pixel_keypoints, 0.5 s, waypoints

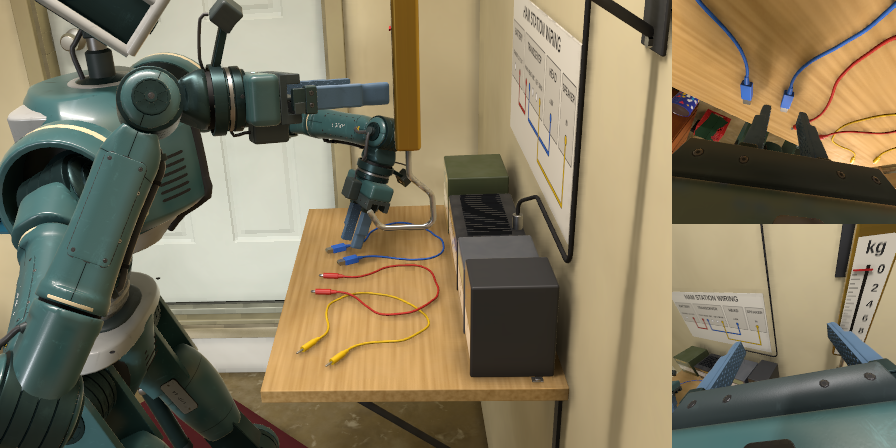R 21 -137 773, 96 -11 27, 29 21 -93, 110. L 32 27 1432, -29 93 24, 39 35 -85, 35. Base. Camera 655, -6 -91 -40

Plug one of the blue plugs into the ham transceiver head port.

R405312500 L533461508520556508509540508 B500500500
